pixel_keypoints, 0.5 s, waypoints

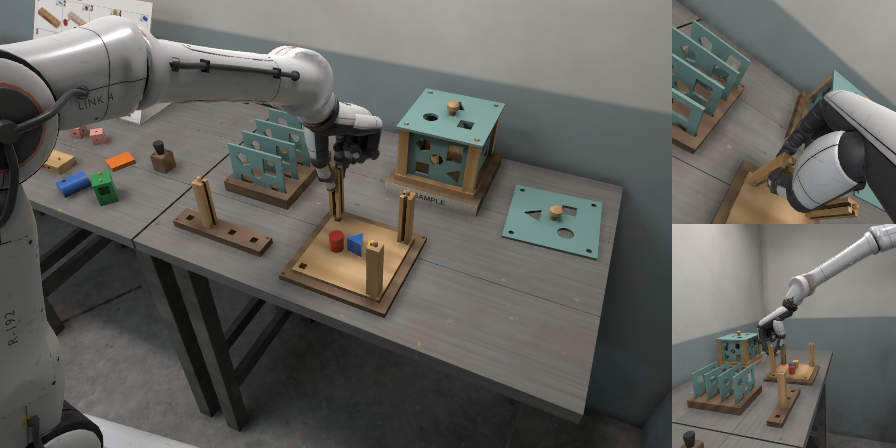R 0 -89 977, 3 74 67, 48 -60 64, 3, tips 22 48 175, 22 84 177, 9 62 97, -13 57 87, -27 51 84. Base. Camera 711, -3 -74 -67

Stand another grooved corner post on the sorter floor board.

R497353509497439511501432507t504532487i506469486m500500500r500500499l501500501 B500500500
